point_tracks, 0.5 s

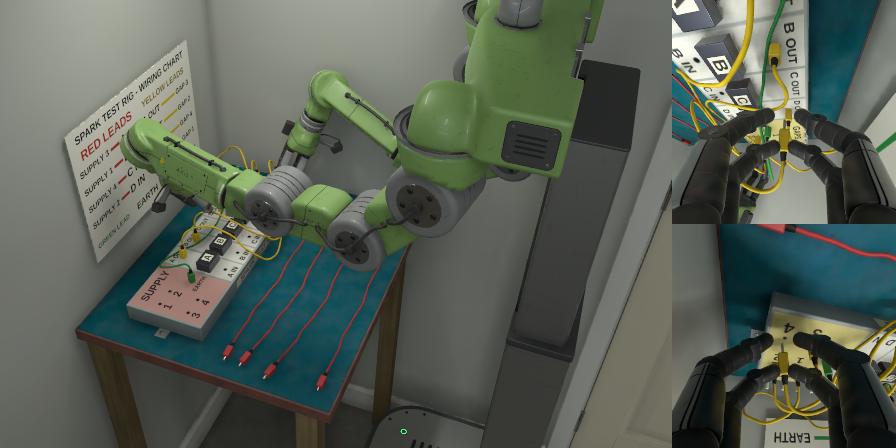R -118 -122 1716, -41 68 61, -8 64 -77, 19, tips 18 -18 146, 18 17 146, -18 11 144, -18 -12 144. L -291 -56 1568, 25 38 89, -86 -34 39, 19, tips 18 17 147, 18 -18 147, -18 -11 144, -18 12 145. Base. Camera 1092, 2 -77 -64
0: (304.6, 133.8, 1.643)
1: (286.5, 167.1, 1.731)
2: (284.3, 176.6, 1.701)
3: (0.018, -0.018, 0.146)
4: (0.018, 0.017, 0.146)
5: (-0.018, 0.011, 0.144)
6: (-0.018, -0.012, 0.144)
10: (176.9, 173.4, 1.461)
11: (194.6, 194.6, 1.575)
12: (208.6, 200.4, 1.560)
13: (0.018, 0.017, 0.147)
14: (0.018, -0.018, 0.147)
15: (-0.018, -0.011, 0.144)
16: (-0.018, 0.012, 0.145)
base: (0.000, 0.000, 0.000)

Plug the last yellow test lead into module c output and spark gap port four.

0: (304.6, 133.8, 1.643)
1: (286.5, 167.1, 1.731)
2: (284.3, 176.6, 1.702)
5: (-0.018, -0.003, 0.137)
6: (-0.018, 0.003, 0.138)
10: (177.8, 190.1, 1.483)
11: (195.1, 209.8, 1.598)
12: (209.0, 215.7, 1.583)
15: (-0.018, 0.003, 0.137)
16: (-0.018, -0.003, 0.138)
